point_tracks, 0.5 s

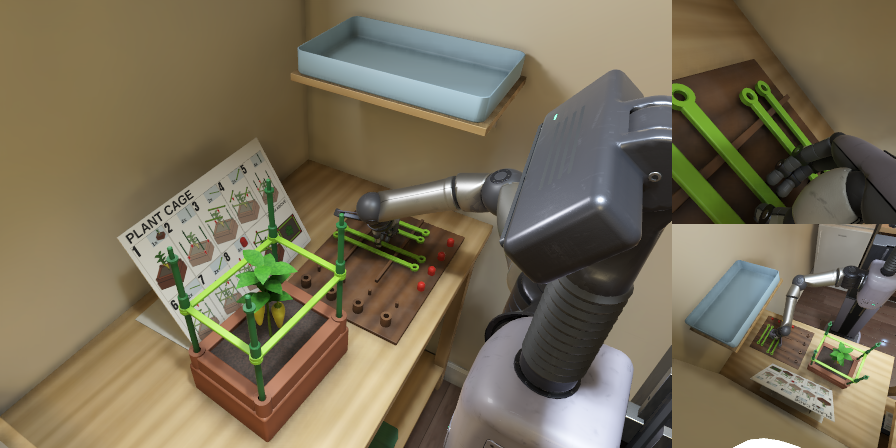R 116 42 1287, -1 76 65, 52 -55 65, 16, tips 13 25 104, 20 54 105, 5 54 105, -8 34 56. Base. Camera 1657, 1 -76 -65
0: (384.6, 202.4, 1.209)
1: (377.6, 243.8, 1.275)
2: (384.2, 235.6, 1.299)
3: (0.013, 0.025, 0.104)
4: (0.020, 0.054, 0.105)
5: (0.005, 0.054, 0.105)
6: (-0.008, 0.034, 0.056)
base: (0.000, 0.000, 0.000)

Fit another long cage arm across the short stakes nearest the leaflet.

0: (384.9, 203.6, 1.211)
1: (378.7, 243.9, 1.280)
2: (383.6, 237.7, 1.298)
3: (0.013, 0.029, 0.104)
4: (0.020, 0.049, 0.105)
5: (0.005, 0.049, 0.105)
